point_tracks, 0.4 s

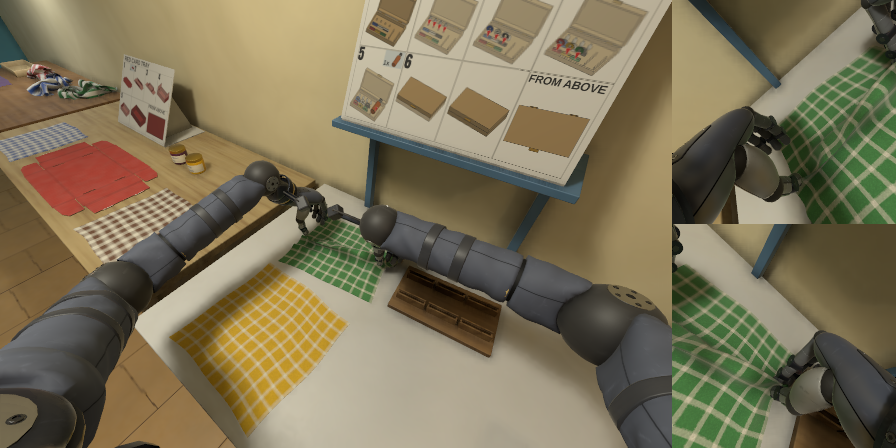R 113 81 702, -1 74 68, 49 -58 64, 1, tips 16 34 125, 20 48 125, 3 53 125, -13 47 122, -28 49 109. L -60 3 771, 4 74 67, -69 51 -51, 40, tips 15 -19 125, 21 -74 126, 4 -75 126, -13 -75 122, -27 -77 109. Base. Head 18 42. Camera 567, 0 -74 -67
0: (388.3, 219.5, 0.621)
1: (379.7, 259.1, 0.695)
2: (383.1, 253.3, 0.709)
3: (0.016, 0.034, 0.125)
4: (0.020, 0.048, 0.125)
5: (0.003, 0.053, 0.125)
6: (-0.013, 0.047, 0.122)
7: (-0.028, 0.049, 0.109)
10: (307.6, 187.3, 0.690)
11: (304.1, 230.0, 0.756)
12: (320.5, 218.5, 0.787)
13: (0.015, -0.019, 0.125)
14: (0.021, -0.074, 0.126)
15: (0.004, -0.075, 0.126)
16: (-0.013, -0.075, 0.122)
17: (-0.027, -0.077, 0.109)
base: (0.000, 0.000, 0.000)
head: (0.316, 0.734)

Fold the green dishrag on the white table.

0: (388.2, 219.5, 0.621)
1: (379.7, 258.9, 0.695)
2: (383.0, 253.5, 0.708)
3: (0.018, 0.064, 0.112)
4: (0.019, 0.032, 0.118)
5: (0.004, 0.045, 0.122)
7: (-0.028, 0.050, 0.109)
10: (306.8, 190.5, 0.691)
11: (303.4, 233.2, 0.757)
12: (320.6, 220.4, 0.789)
13: (0.015, -0.017, 0.125)
14: (0.021, -0.076, 0.126)
15: (0.004, -0.077, 0.126)
16: (-0.013, -0.077, 0.122)
17: (-0.027, -0.079, 0.109)
